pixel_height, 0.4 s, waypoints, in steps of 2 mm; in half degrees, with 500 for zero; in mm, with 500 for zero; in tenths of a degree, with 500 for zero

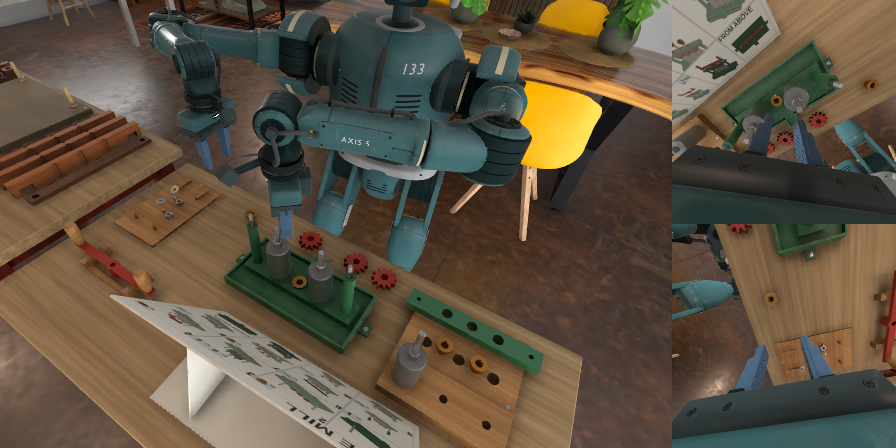R -241 488 671, 0 100 0, -53 0 -85, 46. L -69 473 455, -1 100 -1, -19 1 98, 30. Base. Camera 1475, 3 72 70, 100 -5 0

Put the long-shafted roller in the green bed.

R216155494 L349266507500522500500 B500500500
